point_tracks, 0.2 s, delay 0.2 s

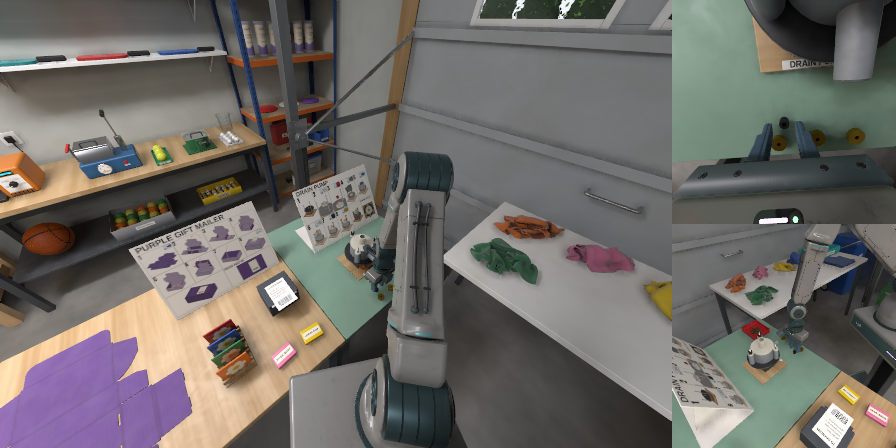R 165 246 892, 0 74 68, 78 -42 46, 32. Base. Camera 822, 0 -73 -68
0: (380.6, 266.5, 0.810)
1: (371.9, 288.3, 0.880)
2: (380.9, 281.2, 0.904)
base: (0.000, 0.000, 0.000)

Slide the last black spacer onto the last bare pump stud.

0: (380.0, 270.0, 0.824)
1: (371.4, 291.1, 0.894)
2: (380.3, 284.0, 0.918)
